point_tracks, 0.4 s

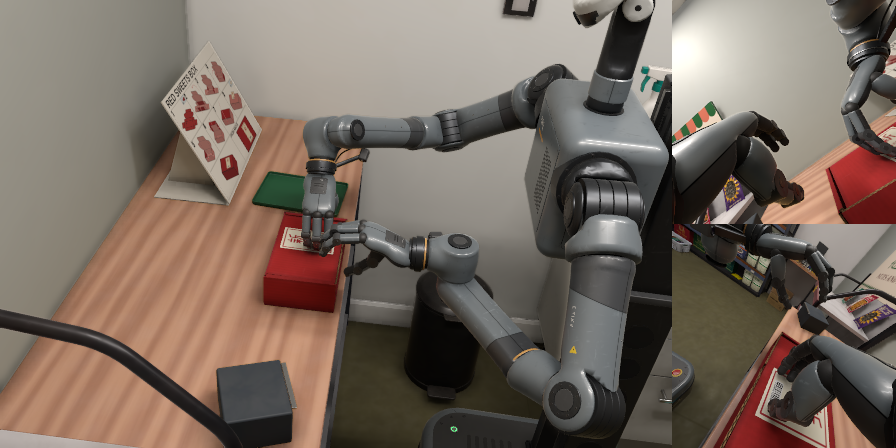R -22 29 1447, 1 85 53, -14 52 -84, 36, tips 18 20 123, 26 73 125, 6 73 124, -15 73 121. L 6 60 1272, -81 44 40, 58 71 40, 60, tips 17 -8 124, 27 -84 125, 6 -85 124, -16 -85 121. Base. Camera 931, 6 -82 -56
0: (323.7, 187.7, 1.384)
1: (327.0, 229.7, 1.471)
2: (322.9, 243.9, 1.423)
3: (0.018, 0.020, 0.123)
4: (0.026, 0.073, 0.125)
5: (0.006, 0.073, 0.124)
6: (-0.015, 0.073, 0.121)
10: (391.3, 227.4, 1.224)
11: (350.1, 269.5, 1.288)
12: (325.4, 240.1, 1.256)
13: (0.017, -0.008, 0.124)
14: (0.027, -0.084, 0.125)
15: (0.006, -0.085, 0.124)
16: (-0.016, -0.085, 0.121)
base: (0.000, 0.000, 0.000)

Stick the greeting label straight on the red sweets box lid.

0: (324.1, 176.7, 1.371)
1: (328.0, 218.7, 1.462)
2: (323.3, 235.0, 1.406)
3: (0.017, 0.014, 0.123)
4: (0.026, 0.079, 0.125)
5: (0.006, 0.080, 0.124)
6: (-0.015, 0.079, 0.121)
10: (390.8, 227.6, 1.225)
11: (349.6, 269.8, 1.289)
12: (325.0, 240.4, 1.257)
14: (0.027, -0.085, 0.125)
15: (0.006, -0.085, 0.125)
